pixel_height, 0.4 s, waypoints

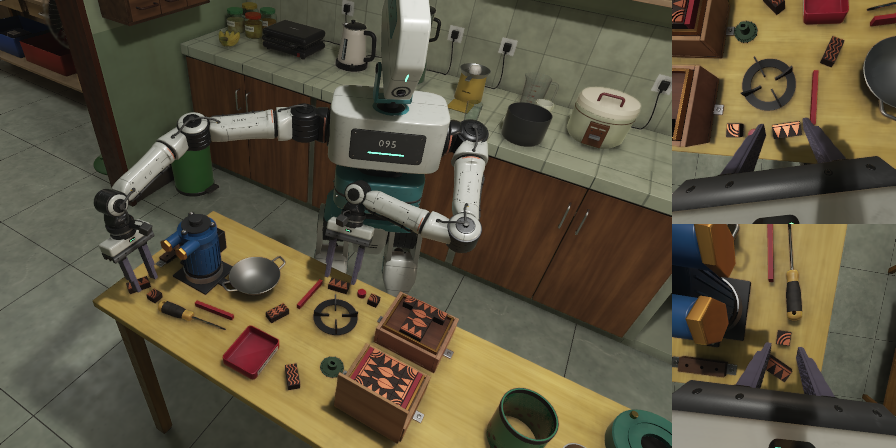R -468 992 885, 15 98 -9, -50 0 -86, 47. L 83 997 942, -12 93 -36, -95 1 32, 69. Base. Camera 1056, 4 65 76, 100 -7 0

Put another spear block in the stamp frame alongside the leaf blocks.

R144282055500500500500 L339274057500500501500 B500500500
